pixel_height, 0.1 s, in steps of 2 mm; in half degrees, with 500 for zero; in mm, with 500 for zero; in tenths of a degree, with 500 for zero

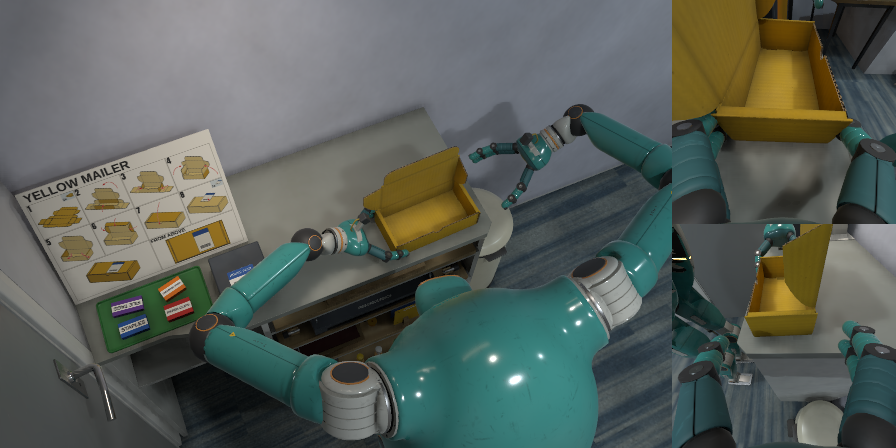R 315 1409 872, -81 46 -37, -41 0 91, 126, tips 0 -72 146, 12 71 147, -12 71 147. L 77 1454 758, 80 48 36, 40 1 -91, 104, tips 0 59 146, 12 -62 147, -12 -62 147. Base. Camera 2332, -3 88 47, 100 4 0

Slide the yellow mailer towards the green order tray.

R491180459498500504500t500500500i500499500m500500500 L391232439500500500485t500476501i500518502m500518502
